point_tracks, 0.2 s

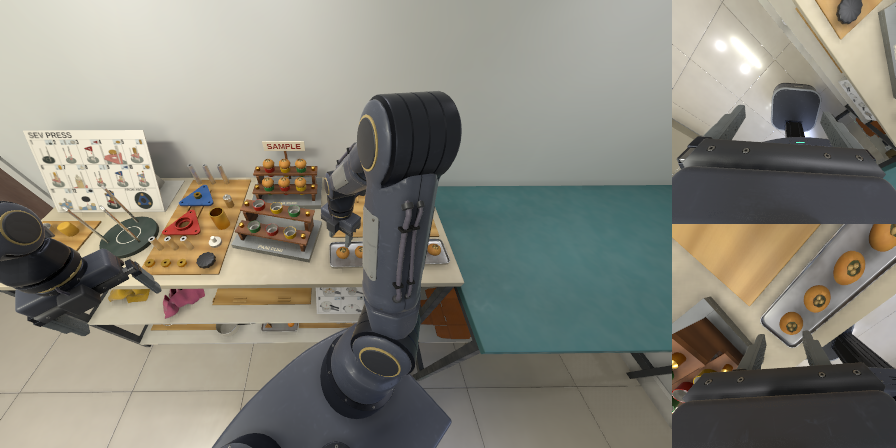R 13 45 741, 0 65 76, 78 48 -40, 53. L -406 155 441, 0 64 77, 75 -50 42, 110. Base. Head -41 50. Camera 688, 0 -64 -77
0: (339.7, 211.3, 0.650)
1: (330.2, 231.5, 0.756)
2: (348.2, 243.1, 0.727)
10: (62.0, 275.5, 0.349)
11: (156.2, 284.3, 0.468)
12: (76.9, 329.5, 0.414)
base: (0.000, 0.000, 0.000)
head: (-0.716, 0.874)

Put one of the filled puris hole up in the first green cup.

0: (342.6, 217.8, 0.662)
1: (332.9, 236.2, 0.770)
2: (350.7, 249.1, 0.737)
10: (61.9, 275.5, 0.349)
11: (156.1, 284.2, 0.468)
12: (76.9, 329.4, 0.414)
